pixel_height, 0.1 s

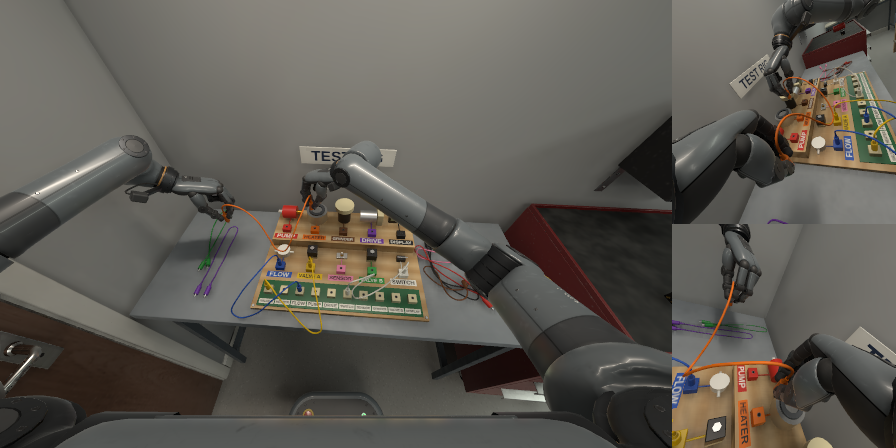R -71 462 490, -22 97 -8, -76 -12 63, 3, tips 17 38 124, 24 58 125, 6 56 124, -14 43 57. L -314 452 431, 20 97 -12, -85 11 -52, 3, tips 17 -38 123, 25 -59 124, 6 -57 125, -14 -43 57. Base. Head 0 49. Camera 643, 0 75 66, 100 0 0

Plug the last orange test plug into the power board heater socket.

R313207160501501498497t504521491i499486494m500491495r500500500 L222214191500500500497t502486495i499509497m500509496r500500500 B500500500
